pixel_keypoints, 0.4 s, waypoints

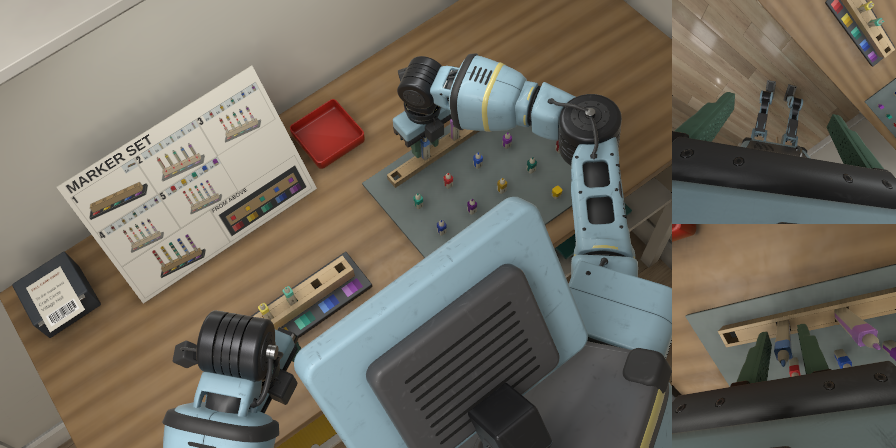R 179 -157 1665, 13 46 88, 82 -55 17, 32. L -83 228 1095, 13 45 88, 44 -82 36, 110. Base. Camera 1481, -13 -46 -88

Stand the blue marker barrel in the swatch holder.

R585331500583386502591378498 L418715500460691500415823500 B500500500
